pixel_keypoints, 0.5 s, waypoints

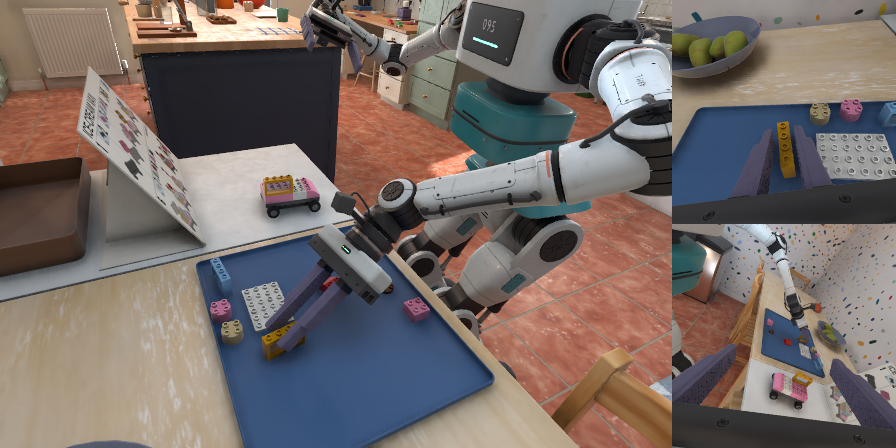R -2 -426 968, 15 80 -59, -85 -20 -49, 128. L -79 158 556, -69 72 -4, -56 -50 66, 27. Camera 1233, 5 -82 -57

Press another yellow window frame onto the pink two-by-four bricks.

L501573507438647506453680506
